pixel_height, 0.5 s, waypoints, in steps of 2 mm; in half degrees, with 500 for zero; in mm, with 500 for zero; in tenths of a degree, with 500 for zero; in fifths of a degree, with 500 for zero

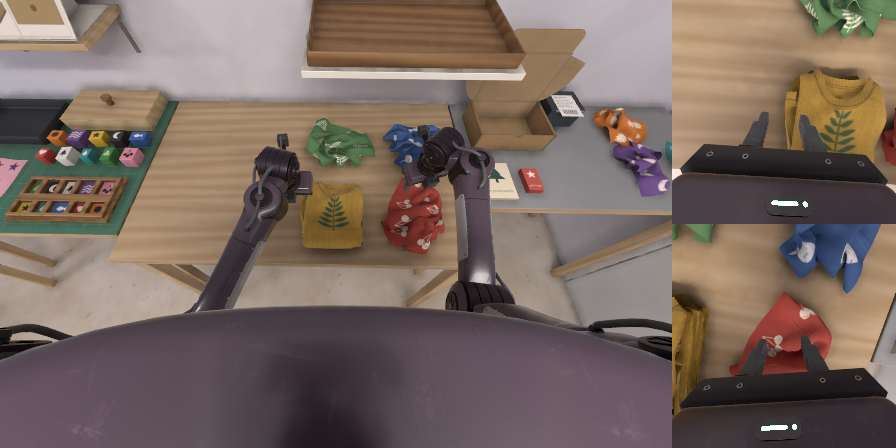R 236 625 462, 0 97 23, 96 -7 27, 48. L -112 590 406, 0 94 34, 100 0 -1, 44. Base. Head 0 62. Camera 1511, 0 88 47, 100 0 0

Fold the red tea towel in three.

R411174437487492499495 L294193460 B500500500
